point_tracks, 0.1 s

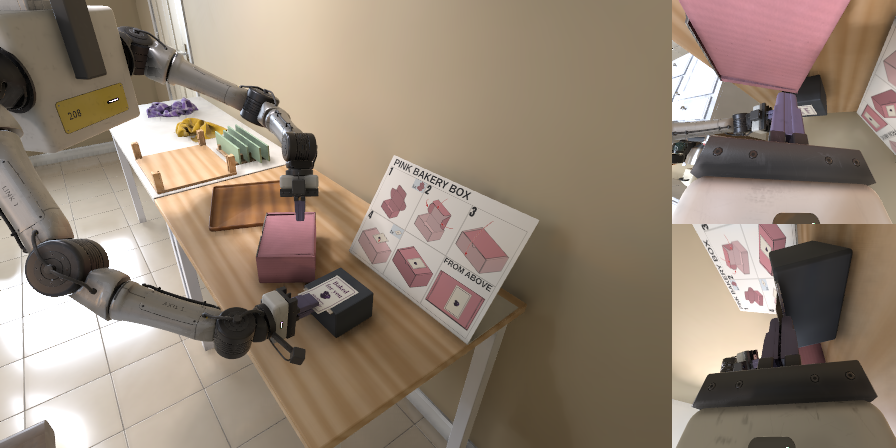R -58 170 834, 77 -21 60, -12 88 45, 1. L -91 -21 990, 1 99 12, 100 -2 3, 0. Base. Camera 1449, 0 -85 -53
0: (258.7, 321.9, 0.762)
1: (308.7, 298.1, 0.829)
2: (307.9, 305.7, 0.839)
10: (298.3, 167.5, 0.975)
11: (303.3, 214.8, 0.990)
12: (295.5, 214.9, 0.989)
base: (0.000, 0.000, 0.000)

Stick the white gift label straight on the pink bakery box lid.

0: (258.6, 322.1, 0.762)
1: (308.7, 298.4, 0.829)
2: (307.9, 305.8, 0.839)
10: (298.3, 167.5, 0.975)
11: (303.3, 214.8, 0.990)
12: (295.4, 214.9, 0.989)
